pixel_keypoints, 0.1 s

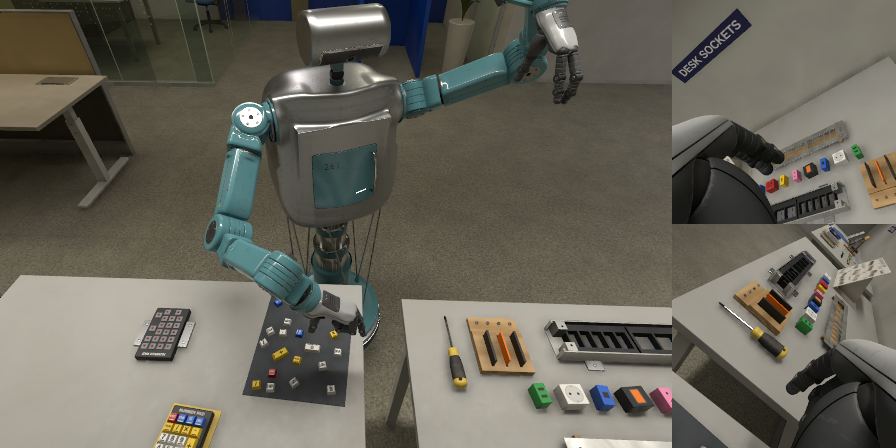R 4 230 766, 0 73 68, 100 6 -6, 67, tips 15 -9 124, 16 102 125, 6 44 75. L 422 -286 737, -1 73 68, -35 -64 69, 96, tips 15 12 123, 21 -106 124, 4 -106 125. Base. Camera 819, 0 -73 -68

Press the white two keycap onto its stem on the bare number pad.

R502611508485658506517661508t500513500i500487500m500500500 L726197500 B500500500
